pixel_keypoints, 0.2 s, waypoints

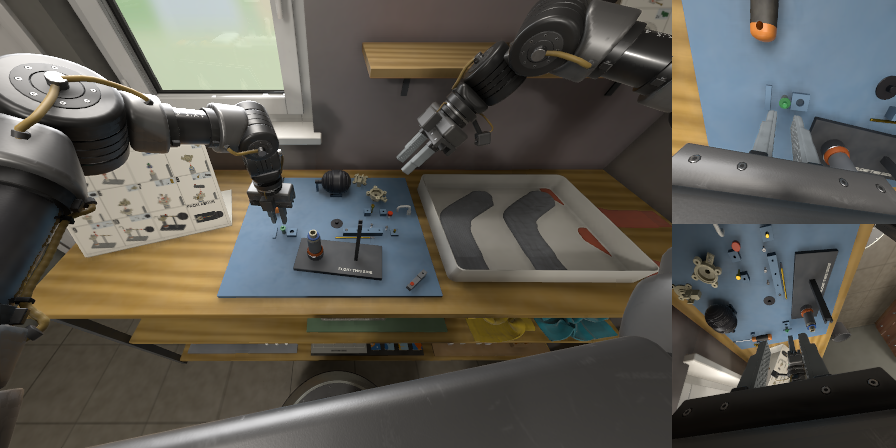R 162 -143 520, -56 56 61, 5 76 -65, 38. L -167 -15 660, 0 65 76, 99 7 -7, 20. Base. Head -9 50. Camera 1401, 0 -65 -76

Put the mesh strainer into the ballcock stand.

R612341500565396500571419501 L435448521 B500500500
